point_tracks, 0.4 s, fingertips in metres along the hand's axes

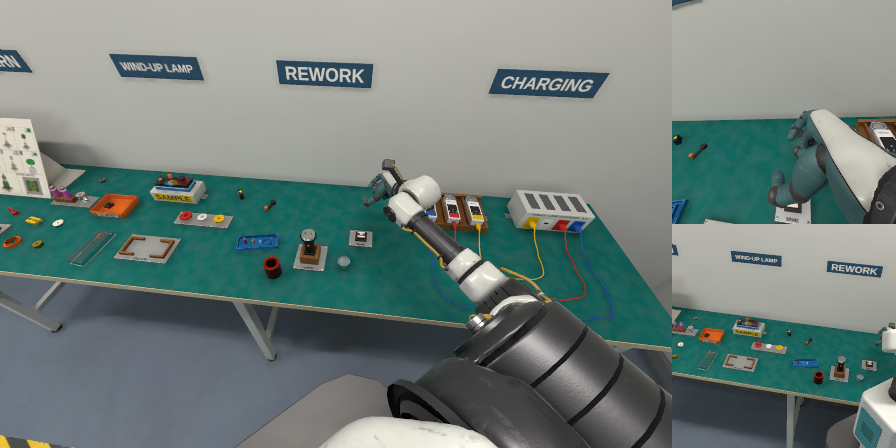R 92 -92 850, -68 32 66, 29 -71 64, 31, tips 16 15 108, 16 78 108, 6 43 74, -10 41 66, -22 39 60. Base. Head -34 47. Camera 758, 0 -67 -74
0: (396.9, 176.2, 0.771)
1: (362.9, 198.4, 0.834)
2: (366.6, 187.9, 0.867)
3 thumb: (0.016, 0.015, 0.108)
4 index: (0.016, 0.078, 0.108)
5 middle: (0.006, 0.043, 0.074)
6 ring: (-0.010, 0.041, 0.066)
7 little: (-0.022, 0.039, 0.060)
base: (0.000, 0.000, 0.000)
head: (-0.587, 0.829)

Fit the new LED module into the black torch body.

0: (397.5, 202.8, 0.843)
1: (367.2, 224.0, 0.900)
2: (368.4, 213.8, 0.932)
3 thumb: (0.016, 0.018, 0.108)
4 index: (0.016, 0.075, 0.108)
6 ring: (-0.010, 0.041, 0.065)
7 little: (-0.021, 0.039, 0.060)
